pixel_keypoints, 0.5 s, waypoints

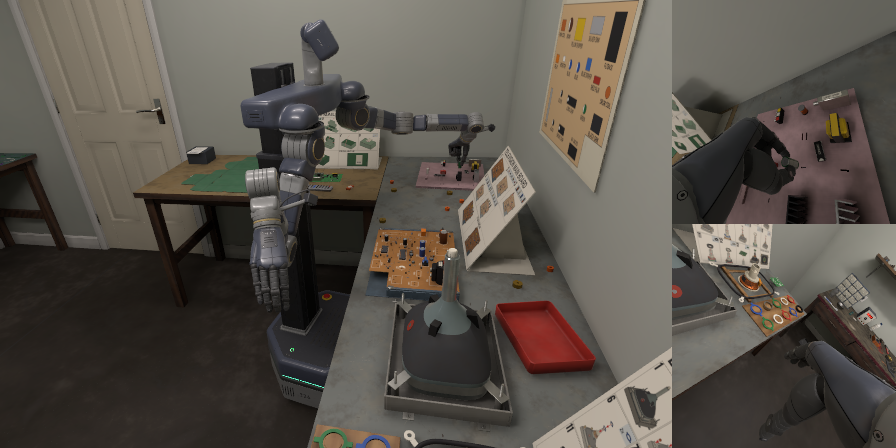R -119 143 881, 6 89 46, 14 45 -88, 96, tips 15 -12 123, 21 106 124, 4 106 125, -13 107 122, -28 104 102. L 579 -289 1860, 6 89 46, 25 43 -87, 4, tips 15 -33 124, 16 -58 125, 7 -45 62, -10 -42 56, -22 -42 51. Base. Camera 1443, -6 -89 -46

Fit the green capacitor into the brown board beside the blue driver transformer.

R439525500 L624365489623404492622403486t502488496i502511496m500500500r500501501l501501501 B500500500
